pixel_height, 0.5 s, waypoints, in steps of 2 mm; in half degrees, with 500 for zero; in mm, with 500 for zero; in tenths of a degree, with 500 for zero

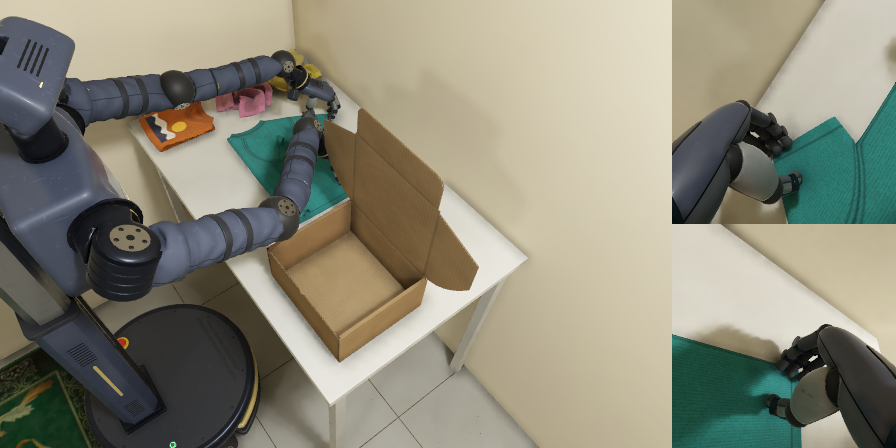R 33 1137 976, 4 99 -13, 97 0 24, 30, tips 15 25 124, 21 69 125, 4 70 125, -12 69 121, -27 72 109. L -42 1137 1223, 0 100 1, -99 0 -13, 30, tips 15 -24 124, 21 -68 125, 4 -69 125, -12 -69 122, -28 -71 109. Base. Camera 1933, 0 81 59, 100 0 0

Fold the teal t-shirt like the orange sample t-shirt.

R345179396500500500485t500507500i500493500m500490500r500490500l500491500 L320117396500500501485t500492500i500508500m500508500r500512500l500510500 B500500500
